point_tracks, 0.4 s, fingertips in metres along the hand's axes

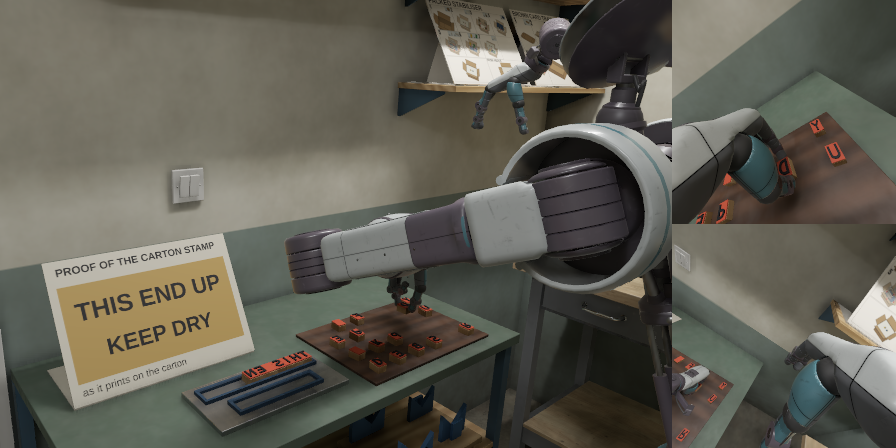R 438 -264 1546, -5 96 26, -66 -23 71, 119, tips 21 -14 152, 30 130 154, 6 130 155. L 189 215 1581, -4 96 27, 68 22 -70, 14, tips 21 -34 153, 23 -84 154, 9 -54 88. Base. Camera 1500, 4 -96 -26
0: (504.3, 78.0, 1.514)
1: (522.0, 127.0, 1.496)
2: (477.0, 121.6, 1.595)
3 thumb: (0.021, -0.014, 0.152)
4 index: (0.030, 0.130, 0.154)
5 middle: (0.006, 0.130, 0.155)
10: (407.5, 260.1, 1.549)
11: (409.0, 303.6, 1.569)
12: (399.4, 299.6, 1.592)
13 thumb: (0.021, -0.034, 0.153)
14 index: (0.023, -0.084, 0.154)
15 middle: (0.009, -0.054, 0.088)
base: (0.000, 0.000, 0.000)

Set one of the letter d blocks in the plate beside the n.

0: (504.1, 77.8, 1.513)
1: (521.9, 126.8, 1.495)
2: (476.9, 121.4, 1.594)
10: (377.9, 256.3, 1.461)
11: (377.9, 301.6, 1.486)
12: (372.2, 299.1, 1.500)
13 thumb: (0.022, -0.043, 0.151)
14 index: (0.024, -0.076, 0.153)
15 middle: (0.009, -0.054, 0.083)
